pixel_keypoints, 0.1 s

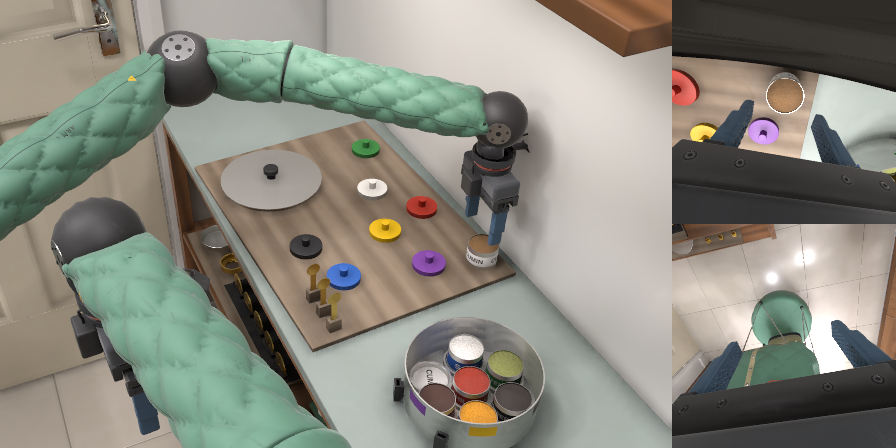R -228 179 905, -1 77 63, 45 57 -69, 110. L 253 -1 1384, -1 77 64, 34 60 -72, 72. Base. Camera 975, 1 -77 -63

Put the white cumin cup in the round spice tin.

R280623500282677500314799500 L654431512658538512633490511 B500500500
